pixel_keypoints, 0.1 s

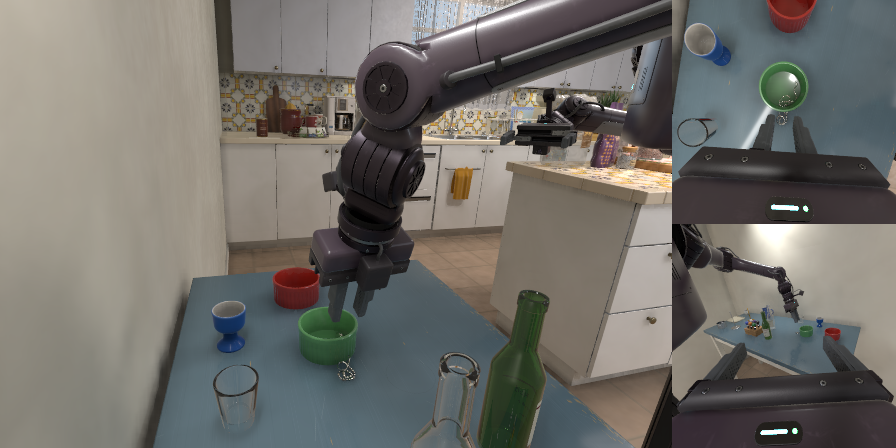R 431 -181 798, -63 33 -70, -77 -18 61, 110. L 16 111 482, -15 81 57, 92 -10 38, 26. Camera 354, 3 -95 -31

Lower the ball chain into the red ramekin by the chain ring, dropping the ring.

R707363500729378500664374500 L526536514524636510494645511
